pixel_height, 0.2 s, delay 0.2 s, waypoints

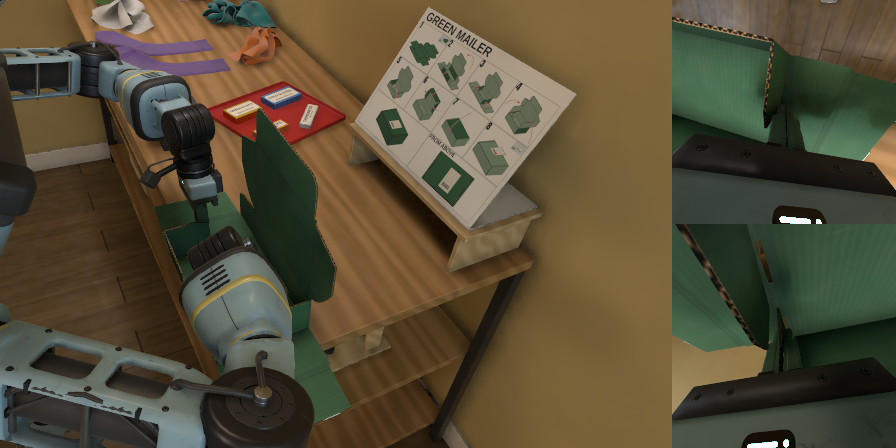R -10 707 559, 41 89 20, -47 1 88, 2. L -177 702 770, 11 98 -18, -43 21 88, 0. Base. Camera 747, 8 65 76, 99 -12 0

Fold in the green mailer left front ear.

R278325033498498499498 L201244032499500500505 B500500500
